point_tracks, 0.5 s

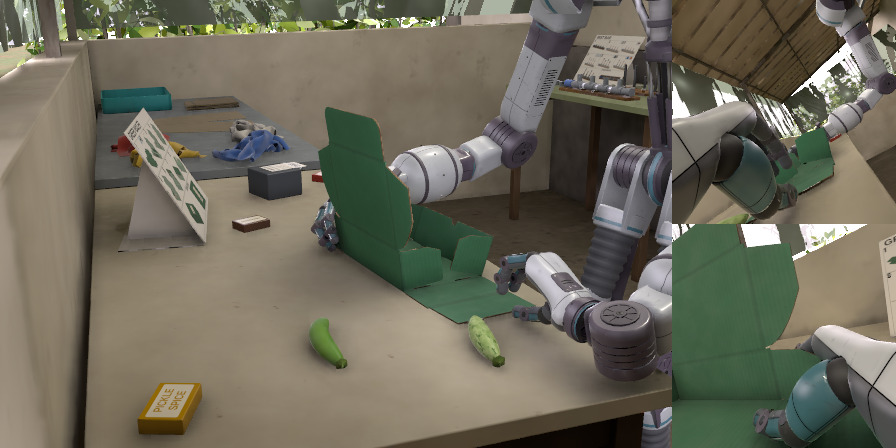R 27 41 1608, 13 75 -65, -86 -24 -45, 50, tips 41 27 152, 30 100 155, 6 94 155. L 297 122 1221, -33 35 88, 26 93 -27, 21, tips 21 -37 153, 30 -79 155, 6 -79 154. Base. Camera 1285, -3 -96 -28
0: (340.0, 201.4, 1.686)
1: (361.2, 245.5, 1.624)
2: (333.7, 238.2, 1.593)
3: (0.041, 0.027, 0.152)
4: (0.030, 0.100, 0.155)
5: (0.006, 0.094, 0.155)
10: (559.3, 276.2, 1.116)
11: (519.9, 308.8, 1.216)
12: (511.8, 285.1, 1.226)
13: (0.021, -0.037, 0.153)
14: (0.030, -0.079, 0.155)
15: (0.006, -0.079, 0.154)
base: (0.000, 0.000, 0.000)

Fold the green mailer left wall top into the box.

0: (340.8, 206.1, 1.686)
1: (361.9, 251.2, 1.626)
2: (333.0, 243.1, 1.593)
3: (0.022, 0.022, 0.154)
10: (541.8, 277.0, 1.138)
11: (505.5, 309.5, 1.238)
12: (497.4, 285.8, 1.250)
13: (0.021, -0.036, 0.153)
15: (0.005, -0.079, 0.155)
